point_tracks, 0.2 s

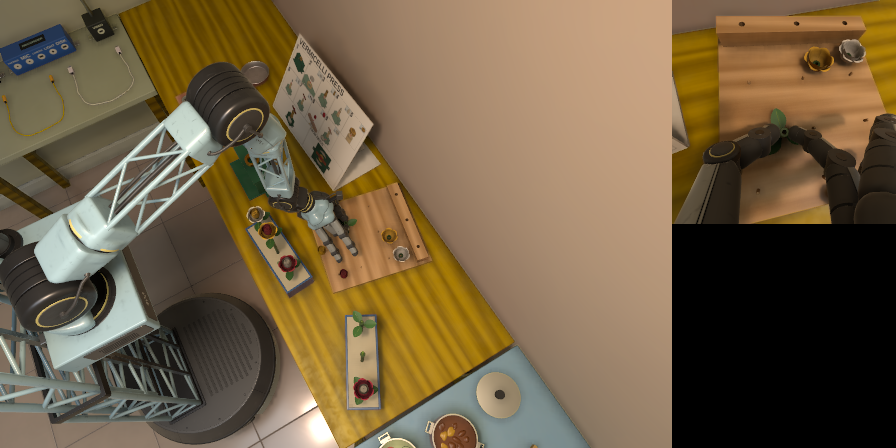R 24 -5 1475, 61 30 73, 11 88 -46, 9, tips 0 -17 176, 30 119 162, 0 15 179, -30 120 161. Base. Camera 1401, -4 -39 -92
0: (318.9, 209.3, 1.387)
1: (342.0, 217.4, 1.482)
2: (343.1, 225.3, 1.468)
3: (0.000, -0.017, 0.176)
4: (0.030, 0.119, 0.162)
5: (0.000, 0.015, 0.179)
6: (-0.030, 0.120, 0.161)
base: (0.000, 0.000, 0.000)

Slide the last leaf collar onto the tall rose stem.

0: (318.5, 207.3, 1.373)
1: (342.0, 216.9, 1.465)
2: (342.8, 222.4, 1.456)
3: (0.000, -0.008, 0.172)
4: (0.030, 0.118, 0.163)
5: (0.000, -0.001, 0.172)
6: (-0.030, 0.118, 0.163)
